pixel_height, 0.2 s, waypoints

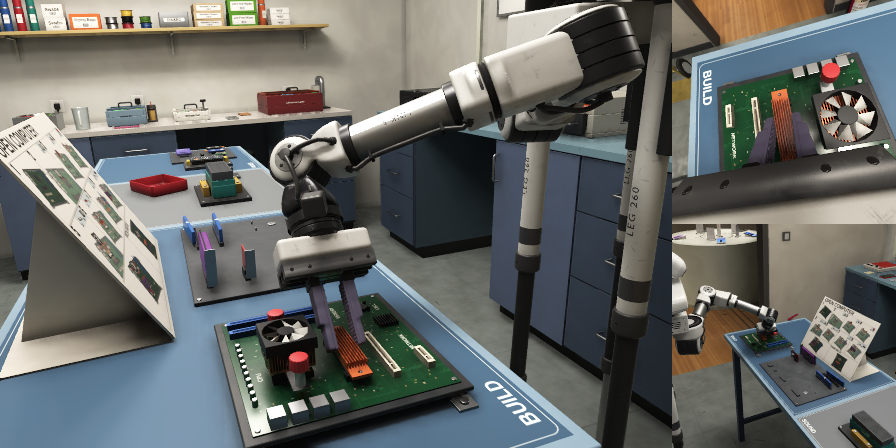R -5 295 512, 21 77 -60, -95 0 -32, 22. Base. Camera 335, -1 30 95, 100 5 0

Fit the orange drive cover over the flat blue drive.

R345351022503500500478 B500500500
